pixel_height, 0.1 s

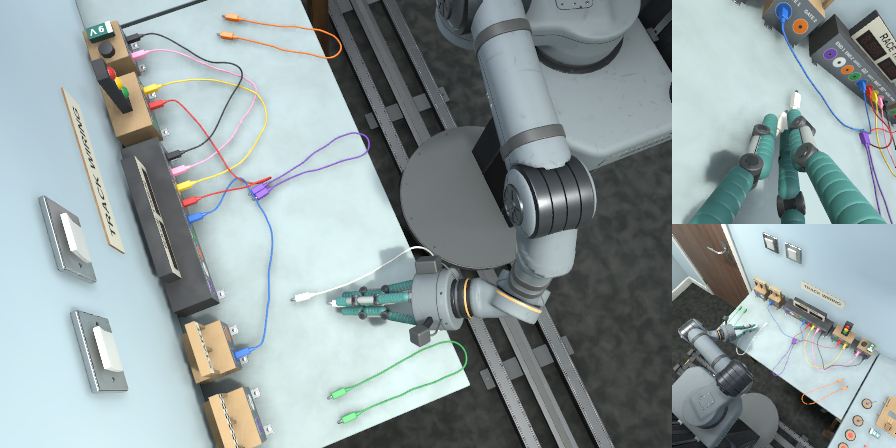R 21 1043 141, -88 48 3, -48 -88 2, 14. Base. Camera 1078, 0 96 26, 100 0 0

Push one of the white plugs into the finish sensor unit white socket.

R340310069501493501486
